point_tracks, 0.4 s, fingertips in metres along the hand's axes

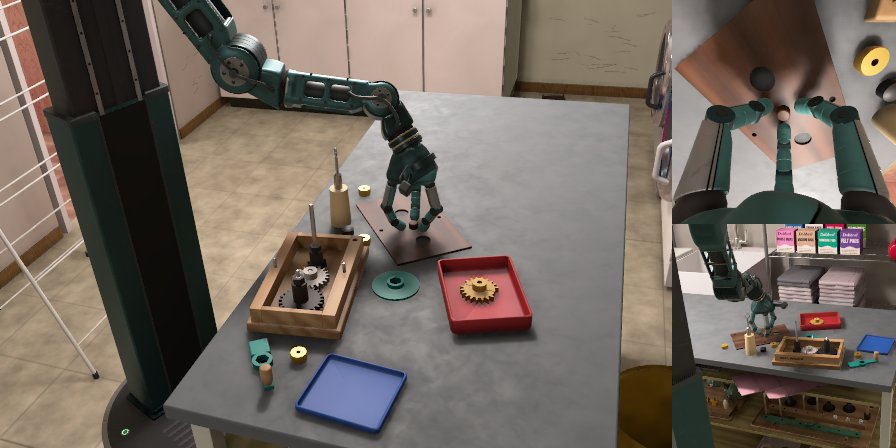R 149 -7 1379, 7 85 52, -73 -31 60, 30, tips 0 -24 153, 20 12 152, -21 12 152. Base. Camera 747, -7 -85 -52
0: (411.1, 164.2, 1.317)
1: (422.5, 223.6, 1.364)
2: (401.7, 215.6, 1.395)
3 thumb: (0.000, -0.024, 0.153)
4 index: (0.020, 0.012, 0.152)
5 middle: (-0.021, 0.012, 0.152)
base: (0.000, 0.000, 0.000)

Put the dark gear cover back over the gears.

0: (411.1, 164.5, 1.317)
1: (420.7, 223.1, 1.367)
2: (403.6, 216.5, 1.392)
3 thumb: (0.000, -0.019, 0.153)
4 index: (0.016, 0.010, 0.152)
5 middle: (-0.017, 0.010, 0.152)
